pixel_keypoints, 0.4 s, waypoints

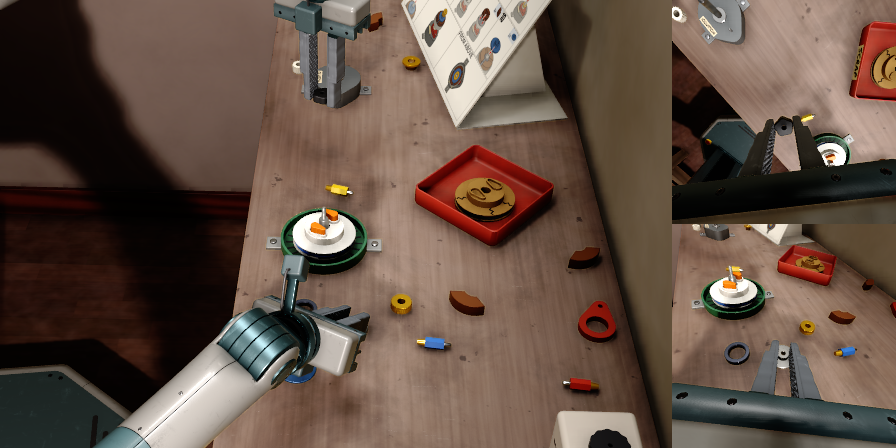R 20 122 1276, 40 -4 92, 87 32 -36, 16. L -20 -191 1450, 0 75 66, 86 34 -39, 28. Base. Camera 951, 0 -75 -66

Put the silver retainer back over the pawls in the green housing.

R474597470506579470521587475 L485195500492307504480301496 B500500500
